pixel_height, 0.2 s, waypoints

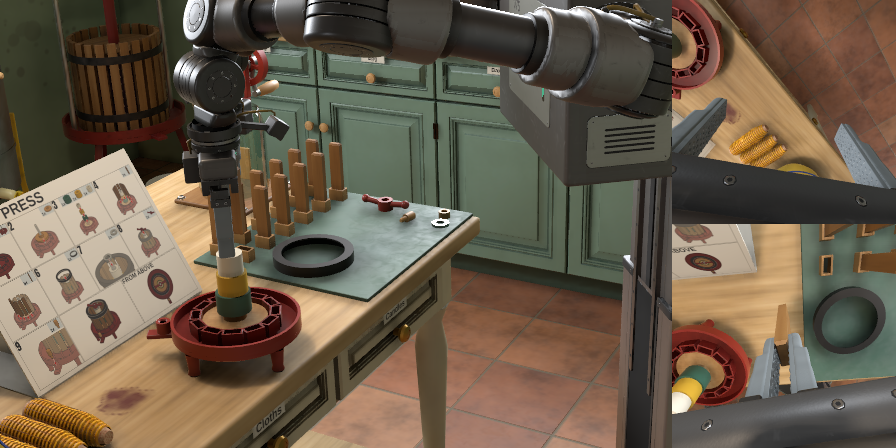R -229 684 1894, 0 100 1, 40 -1 92, 11. L -184 586 1388, 0 100 0, 12 0 -99, 110. Base. Camera 916, -2 39 92, 100 6 0

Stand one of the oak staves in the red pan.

R228166260499492500489 L225229331 B500500500
